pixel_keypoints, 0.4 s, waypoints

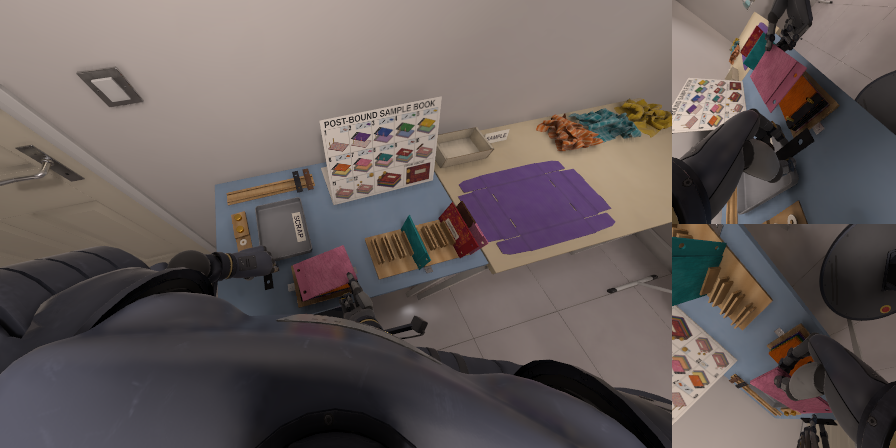R 40 146 602, -37 -77 51, 17 49 86, 0, tips 15 39 124, 21 54 125, 9 54 124, -10 40 62, -20 38 55. L -199 137 646, -4 30 95, -97 23 -11, 10, tips 15 -29 124, 16 -64 125, 7 -44 68, -10 -41 60, -21 -40 55. Base. Head 13 63. Camera 735, 0 -45 -89

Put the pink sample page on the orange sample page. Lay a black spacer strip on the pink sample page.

R526645506508577515509580513t504529486i499484492m497486492r500500501l501500500 L418562501427570502435567500t501495499i501505499m500499499r500500500l500500500 B500500500
